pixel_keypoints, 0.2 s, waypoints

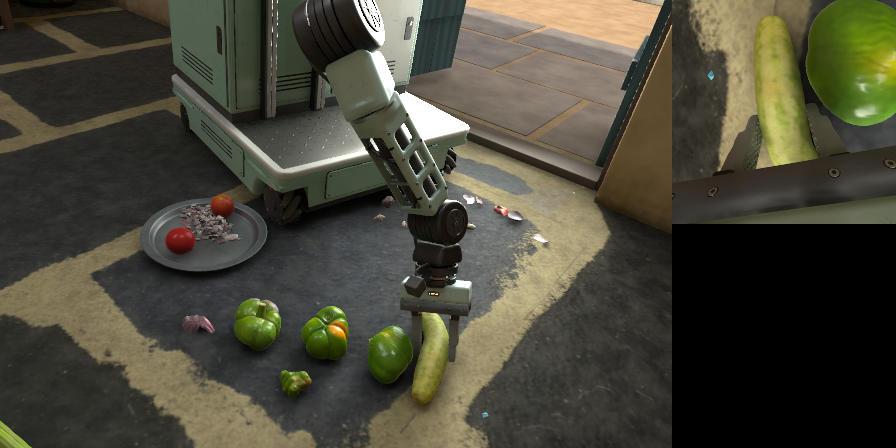R 168 216 881, 1 99 14, -94 -4 34, 47. Camera 687, 9 -82 -57

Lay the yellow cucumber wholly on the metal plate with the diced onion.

R599580495616686496580680494
